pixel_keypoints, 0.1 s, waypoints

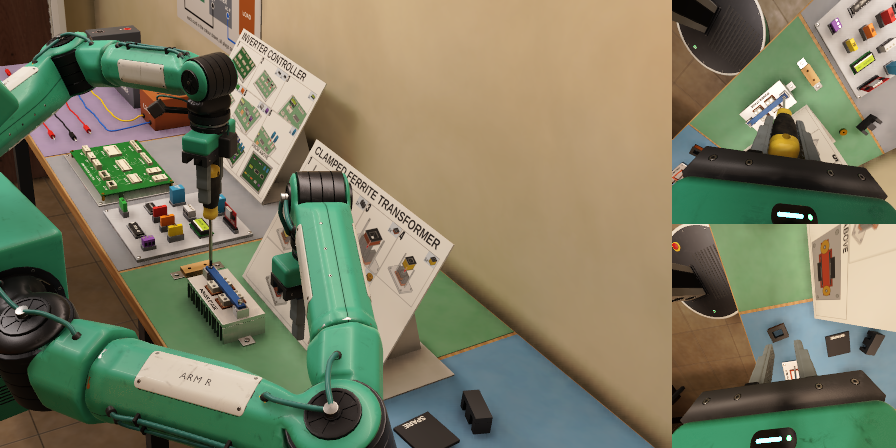R -36 146 1251, -6 87 49, 86 -20 46, 30. L -218 -56 1516, -6 87 48, 33 -44 84, 31. Camera 922, 6 -87 -49

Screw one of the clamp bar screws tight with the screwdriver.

R477545500458657500489644500 L373353499377445491371452508
